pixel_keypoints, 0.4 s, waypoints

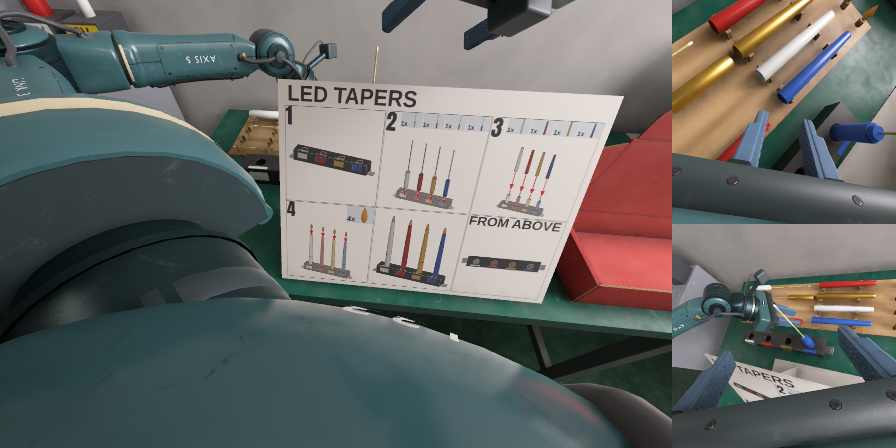R 114 -223 315, -40 -11 91, 92 -9 39, 110. L 11 -194 600, 55 39 74, 44 61 -66, 34. Base. Head 46 52. Camera 429, 0 -62 -78

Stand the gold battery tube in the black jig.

L477291506510359535490355519
